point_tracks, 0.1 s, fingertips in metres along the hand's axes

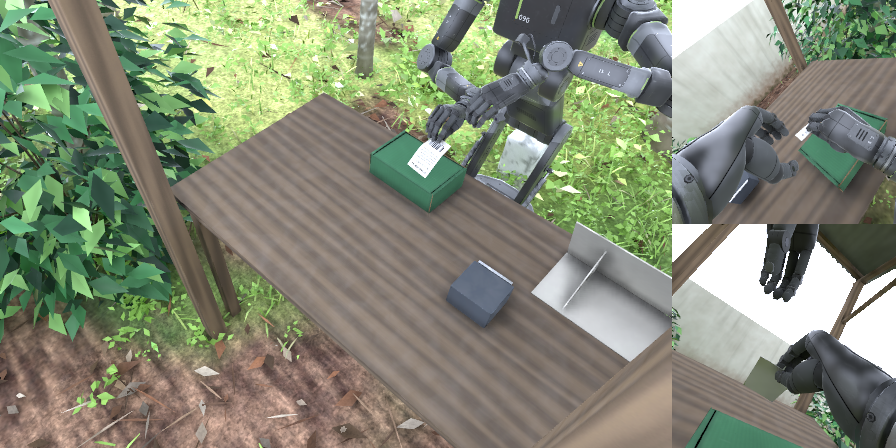R 293 -240 1347, -57 82 -5, -35 -30 -89, 0, tips 15 42 124, 20 54 125, 4 52 125, -13 50 121, -28 50 109. L 383 -287 1254, -19 56 81, 93 -15 33, 43, tips 15 -19 124, 21 -76 125, 4 -78 125, -13 -76 122, -27 -78 109. Base. Camera 1898, -1 -64 -77
0: (461.0, 104.8, 1.353)
1: (438.4, 140.4, 1.355)
2: (437.3, 137.2, 1.338)
3 thumb: (0.015, 0.042, 0.124)
4 index: (0.020, 0.054, 0.125)
5 middle: (0.004, 0.052, 0.125)
6 ring: (-0.013, 0.050, 0.121)
7 little: (-0.028, 0.050, 0.109)
10: (500.7, 78.6, 1.157)
11: (489.1, 114.1, 1.264)
12: (469.3, 116.0, 1.243)
13 thumb: (0.015, -0.019, 0.124)
14 index: (0.021, -0.076, 0.125)
15 middle: (0.004, -0.078, 0.125)
16 ring: (-0.013, -0.076, 0.122)
17 little: (-0.027, -0.078, 0.109)
base: (0.000, 0.000, 0.000)

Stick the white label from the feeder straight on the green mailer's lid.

0: (450.1, 99.0, 1.402)
1: (429.5, 133.4, 1.398)
2: (428.2, 129.8, 1.380)
3 thumb: (0.014, 0.048, 0.122)
4 index: (0.021, 0.051, 0.124)
5 middle: (0.005, 0.049, 0.124)
10: (483.5, 92.2, 1.195)
11: (474.7, 124.9, 1.302)
12: (457.1, 127.8, 1.285)
13 thumb: (0.015, -0.022, 0.124)
14 index: (0.021, -0.071, 0.125)
15 middle: (0.004, -0.073, 0.125)
16 ring: (-0.013, -0.071, 0.122)
17 little: (-0.027, -0.074, 0.109)
